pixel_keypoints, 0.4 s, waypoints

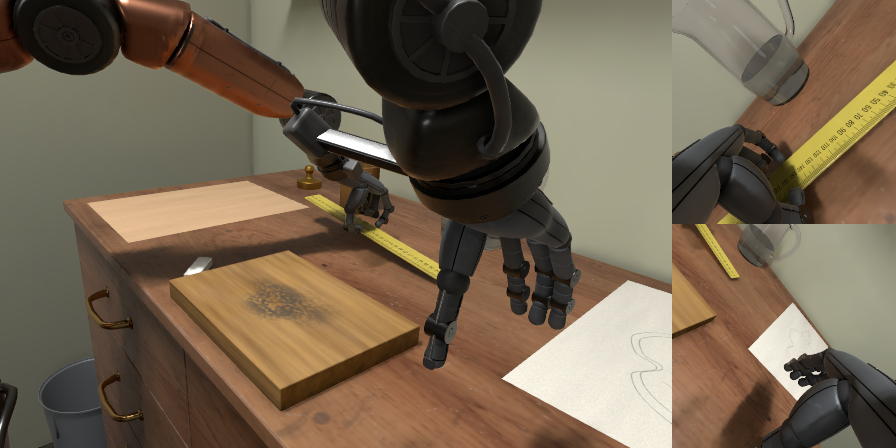R 98 67 314, -4 94 33, 78 -18 60, 81, tips 12 -11 103, 18 90 104, 3 90 105, -11 90 102. L 52 12 778, 0 96 29, -78 18 -60, 19, tips 14 -17 91, 15 -60 92, 6 -37 53, -8 -37 47. Camera 1112, 4 -94 -33

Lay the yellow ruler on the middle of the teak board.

R676379499i500500500 L519368406511490416524487406t500497498i500505498m500500500r500500500
